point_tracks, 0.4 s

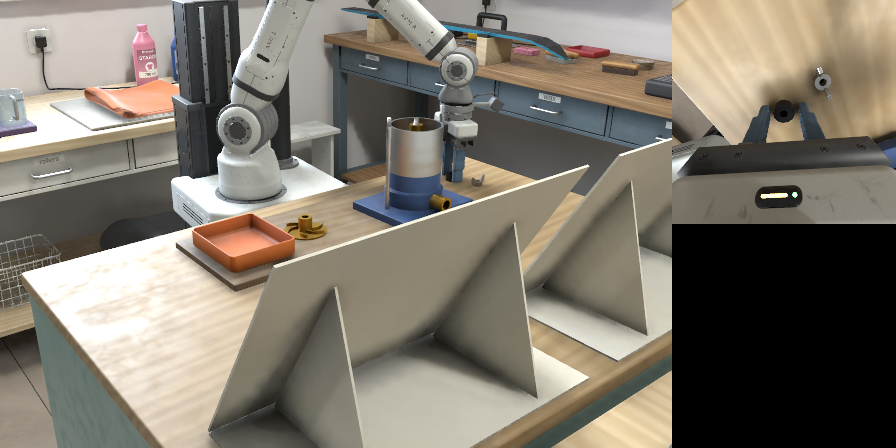R 246 -108 1566, 0 92 39, 31 37 -88, 38. Camera 532, 0 -92 -39
0: (454.8, 116.6, 1.519)
1: (445.1, 167.7, 1.592)
2: (457.3, 176.3, 1.541)

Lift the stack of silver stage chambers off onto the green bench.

0: (455.2, 111.7, 1.515)
1: (441.4, 160.3, 1.605)
2: (462.1, 174.7, 1.519)
